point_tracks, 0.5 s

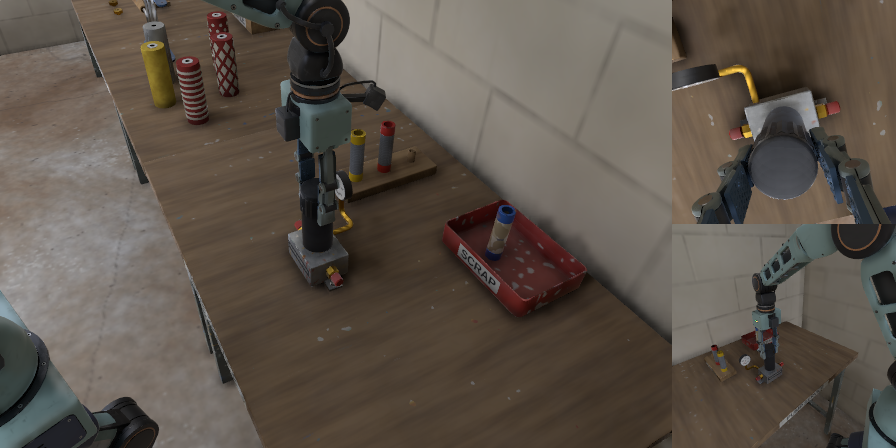R -30 -38 796, -2 73 69, 47 61 -64, 53. Base. Camera 662, 2 -73 -68
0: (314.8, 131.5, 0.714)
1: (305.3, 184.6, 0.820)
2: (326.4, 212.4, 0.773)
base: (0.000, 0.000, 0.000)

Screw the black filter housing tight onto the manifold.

0: (314.8, 131.5, 0.714)
1: (304.0, 182.7, 0.823)
2: (327.9, 214.5, 0.770)
